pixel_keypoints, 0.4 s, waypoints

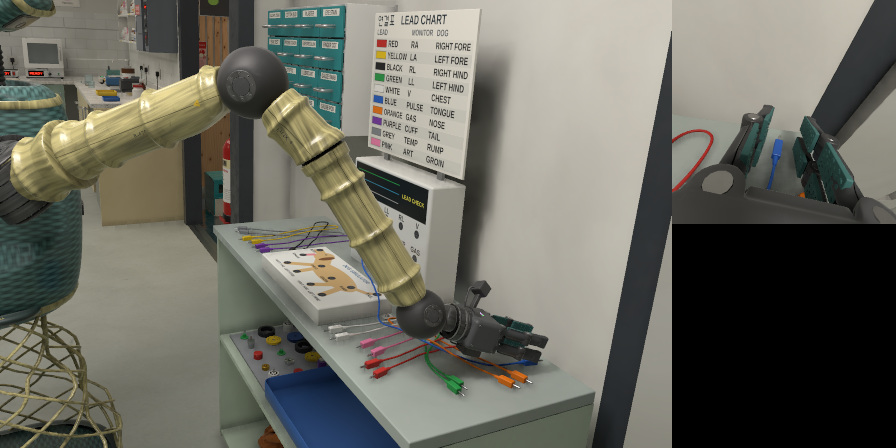R 355 218 1131, 90 27 34, 26 29 -92, 38. Base. Camera 1328, 4 -96 -29

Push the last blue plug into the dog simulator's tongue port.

R634670507680682500692698512 B500500500
